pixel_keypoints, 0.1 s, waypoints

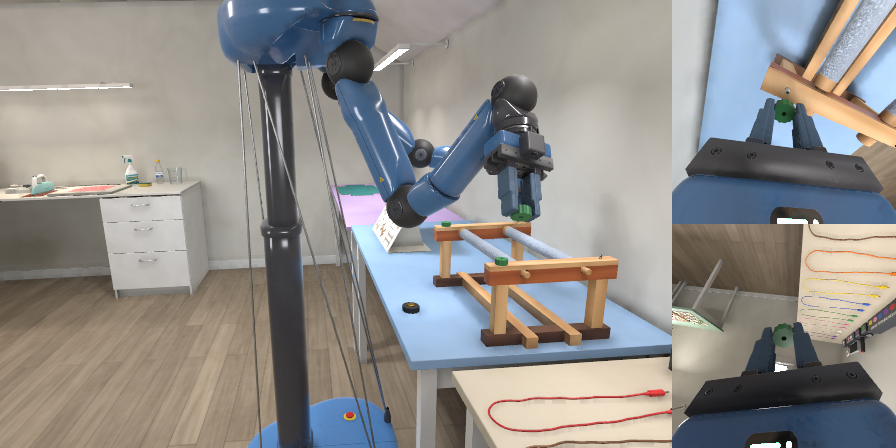R 284 -23 660, -13 90 -42, 95 23 20, 28. L 607 -39 1453, 3 97 23, -94 10 -32, 28. Base. Camera 1371, -3 -97 -23

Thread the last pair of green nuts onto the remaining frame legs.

R714425581713519611724521598 L679429500674481503679481497 B500501500
